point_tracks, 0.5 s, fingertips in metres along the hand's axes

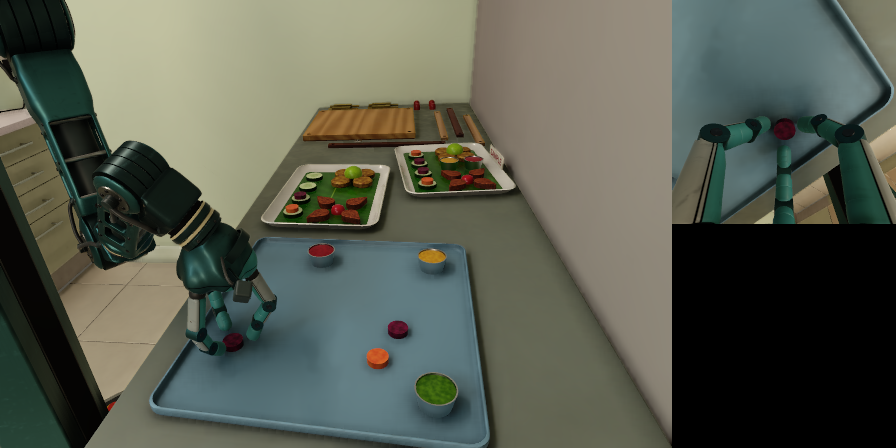R -142 147 608, 6 89 46, -100 8 -1, 38, tips 0 -27 152, 23 13 152, -23 13 152. Base. Camera 427, -6 -89 -46
0: (214.2, 256.1, 0.553)
1: (251.8, 329.3, 0.609)
2: (209.6, 332.6, 0.608)
3 thumb: (0.000, -0.027, 0.152)
4 index: (0.023, 0.013, 0.152)
5 middle: (-0.023, 0.013, 0.152)
base: (0.000, 0.000, 0.000)

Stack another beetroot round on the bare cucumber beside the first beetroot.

0: (215.1, 261.5, 0.557)
1: (248.0, 334.2, 0.612)
2: (214.9, 336.9, 0.611)
3 thumb: (0.000, -0.020, 0.152)
4 index: (0.018, 0.011, 0.152)
5 middle: (-0.018, 0.011, 0.152)
